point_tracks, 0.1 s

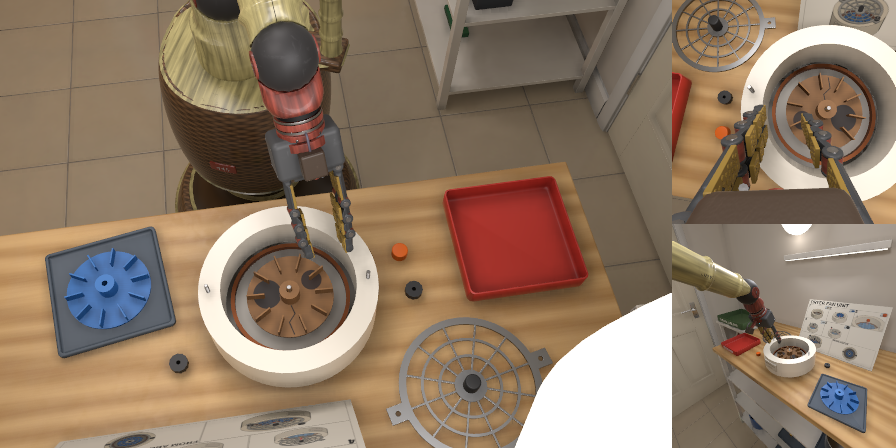R -16 21 995, 17 80 57, -94 30 -14, 42. Camera 1025, 0 -47 -88
0: (308.4, 166.4, 0.926)
1: (344.4, 230.9, 0.999)
2: (303.6, 243.9, 0.991)

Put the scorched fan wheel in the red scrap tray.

0: (277.1, 169.5, 0.944)
1: (314.9, 242.2, 0.997)
2: (272.4, 252.4, 0.989)
